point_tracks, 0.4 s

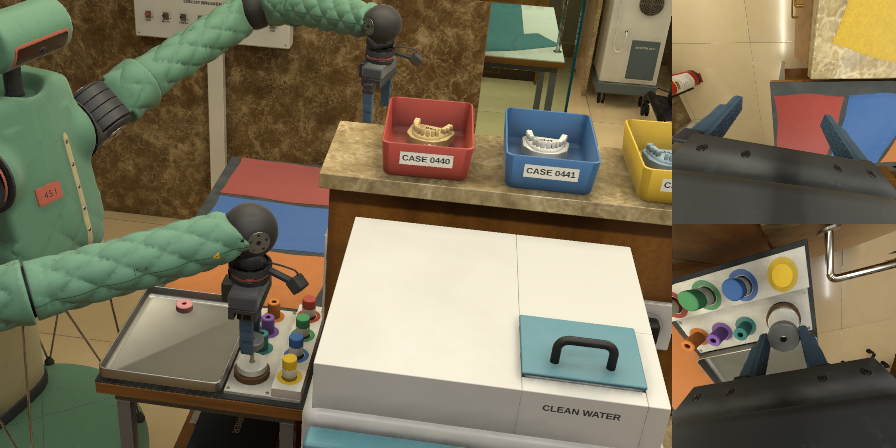R -143 191 1515, -4 87 49, -16 48 -86, 41. L 97 -275 2164, -4 87 49, -39 44 -81, 110. Base. Camera 998, 4 -87 -49
0: (249.4, 276.9, 1.456)
1: (254.0, 326.6, 1.541)
2: (245.3, 347.9, 1.489)
10: (378.9, 60.0, 2.105)
11: (365.8, 117.4, 2.111)
12: (384.8, 99.2, 2.217)
base: (0.000, 0.000, 0.000)

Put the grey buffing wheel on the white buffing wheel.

0: (249.4, 284.3, 1.464)
1: (253.8, 333.9, 1.547)
2: (245.5, 354.4, 1.497)
10: (378.9, 60.0, 2.105)
11: (365.9, 117.4, 2.112)
12: (384.9, 99.2, 2.217)
